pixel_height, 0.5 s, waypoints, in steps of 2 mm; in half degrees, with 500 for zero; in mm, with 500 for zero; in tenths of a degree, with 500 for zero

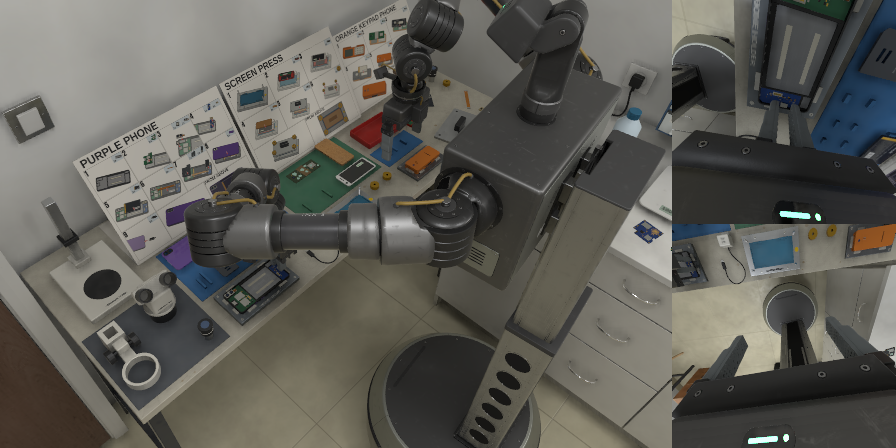R 150 814 963, 0 100 0, 62 0 78, 110. L -140 1108 843, 5 100 6, -72 0 69, 15. Base. Camera 1967, 0 75 66, 100 0 0

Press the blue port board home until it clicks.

R401139577 L275265426493501505488 B500500500
